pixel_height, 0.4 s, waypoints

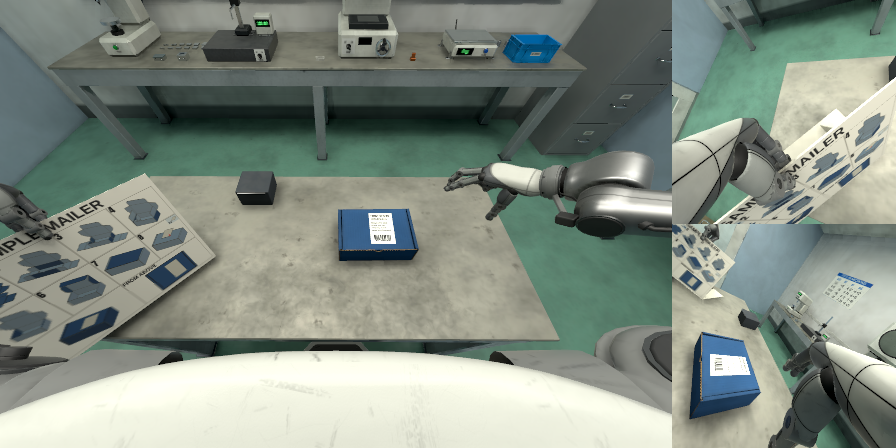R 340 441 365, -17 97 18, -70 -25 67, 104, tips 9 -10 133, 26 112 135, 7 113 135, -11 44 71. L -603 396 245, 35 87 -36, 62 -50 -61, 0, tips 17 -42 133, 24 -55 135, 7 -55 135, -11 -53 131. Base. Head 0 56. Camera 677, 0 83 56, 100 0 0

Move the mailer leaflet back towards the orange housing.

R469200236499500500500t500500500i500500500m500501500r500500500 L063229280500528499501t500460477i495523487m499509495r499503498 B500500500
